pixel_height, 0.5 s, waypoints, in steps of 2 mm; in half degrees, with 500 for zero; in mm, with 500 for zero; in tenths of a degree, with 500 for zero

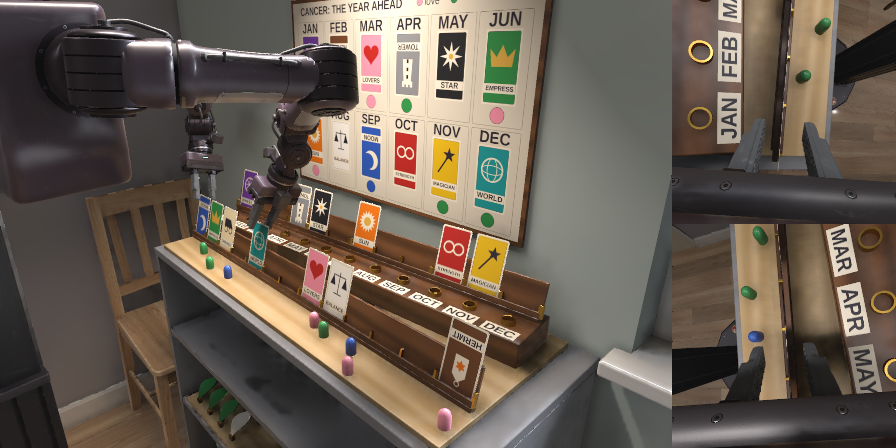R -190 409 1091, -45 88 17, 74 26 62, 37. L -379 410 1317, 9 87 -48, -74 -26 -62, 36. Base. Camera 1428, -1 36 93, 100 2 0

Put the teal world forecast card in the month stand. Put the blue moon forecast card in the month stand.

R259228502 L203200502500500500500 B500500500
